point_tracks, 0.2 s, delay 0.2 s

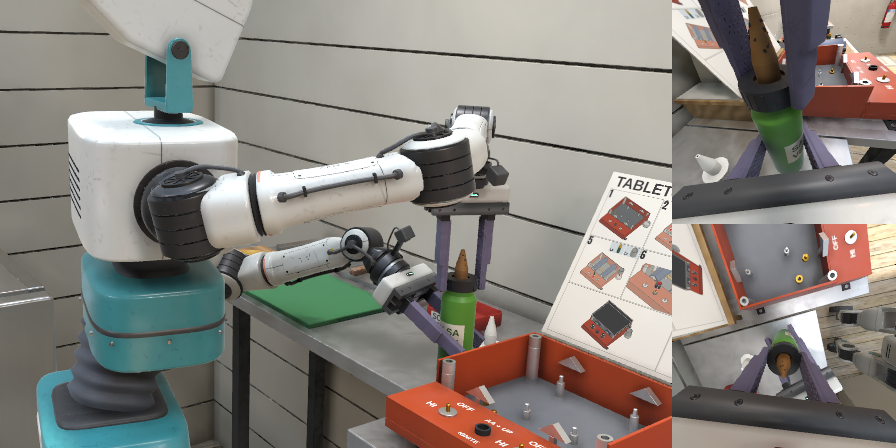R 206 95 1362, -4 97 24, -98 2 -22, 56. L 217 202 1377, 66 64 -39, -62 17 -77, 57. Base. Camera 572, 4 -97 -24
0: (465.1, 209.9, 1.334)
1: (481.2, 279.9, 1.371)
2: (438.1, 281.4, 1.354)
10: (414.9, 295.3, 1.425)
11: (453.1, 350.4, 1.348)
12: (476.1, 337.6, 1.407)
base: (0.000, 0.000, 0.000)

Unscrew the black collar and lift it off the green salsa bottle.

0: (465.0, 209.8, 1.335)
1: (476.8, 278.6, 1.378)
2: (441.3, 282.5, 1.348)
10: (415.0, 295.2, 1.425)
11: (454.4, 349.7, 1.351)
12: (475.1, 338.2, 1.404)
